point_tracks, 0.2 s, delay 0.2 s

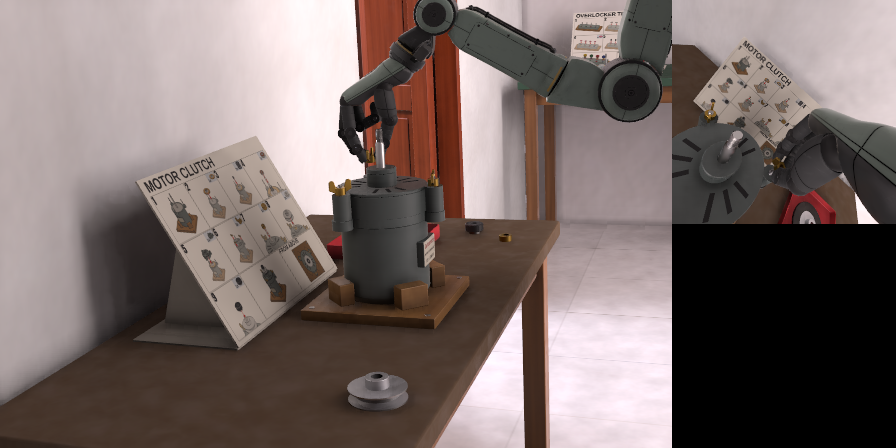R 59 -127 1698, 6 97 24, -97 1 23, 8, tips 19 40 149, 31 66 150, 8 68 150, -14 51 68. Camera 539, -7 -97 -24
0: (364.9, 81.6, 1.669)
1: (376.6, 150.2, 1.695)
2: (360.9, 150.6, 1.701)
3: (0.019, 0.040, 0.149)
4: (0.031, 0.066, 0.150)
5: (0.008, 0.068, 0.150)
6: (-0.014, 0.051, 0.068)

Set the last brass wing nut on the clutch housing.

0: (365.7, 85.7, 1.670)
1: (375.2, 154.3, 1.697)
2: (364.0, 154.6, 1.701)
3: (0.021, 0.055, 0.145)
4: (0.030, 0.060, 0.148)
5: (0.007, 0.061, 0.147)
6: (-0.014, 0.051, 0.067)
